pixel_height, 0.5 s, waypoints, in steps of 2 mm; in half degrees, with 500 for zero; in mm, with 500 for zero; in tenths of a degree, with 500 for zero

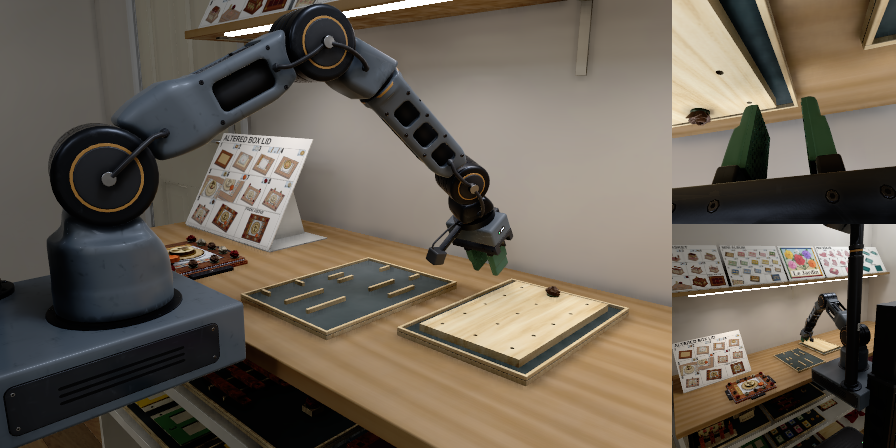R 277 295 967, 38 87 33, -65 0 76, 30. Base. Camera 1165, 0 22 97, 100 1 0

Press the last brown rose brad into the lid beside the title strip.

R553268435502515496500
